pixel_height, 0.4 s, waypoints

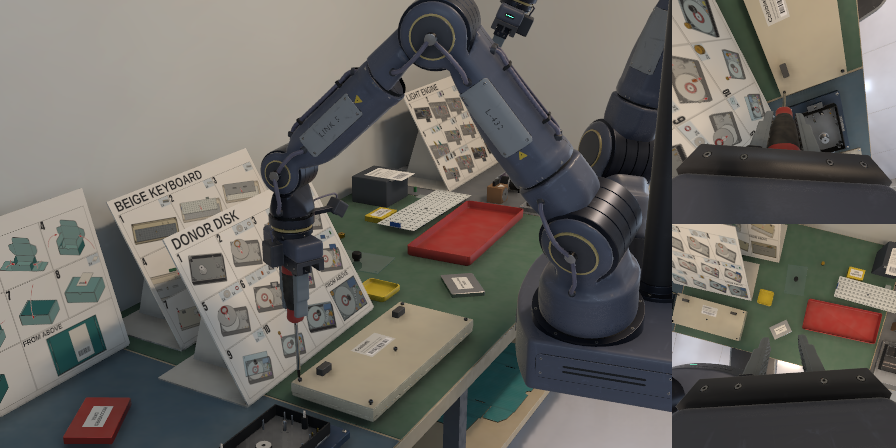R 287 290 1703, -38 92 10, 23 -1 97, 38. L -78 583 1248, 0 100 1, 52 1 -85, 29. Base. Camera 754, -1 34 94, 100 2 0

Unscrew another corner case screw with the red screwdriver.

R486063464 L294306166499558501472
